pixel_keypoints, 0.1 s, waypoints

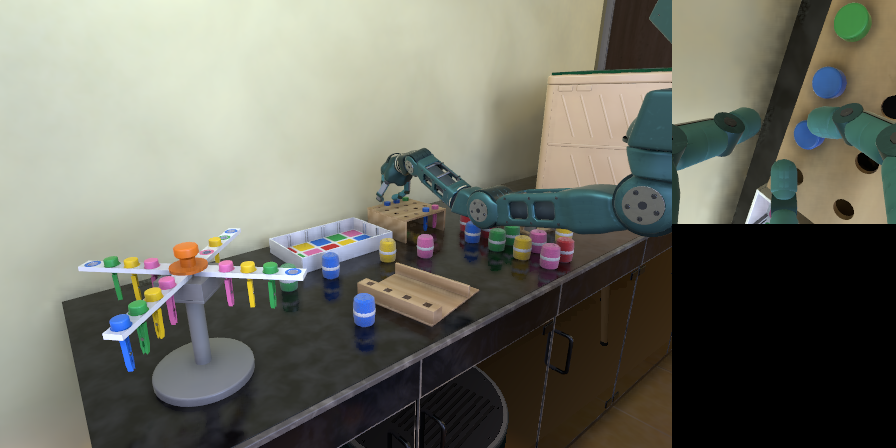R 166 -99 1408, -19 56 81, 29 82 -49, 36, tips 0 -26 152, 23 13 152, -23 13 153. Base. Camera 475, -4 -95 -32

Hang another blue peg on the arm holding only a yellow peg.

R561423506545447507552471504t500500500i501500500m500500500 B500500500
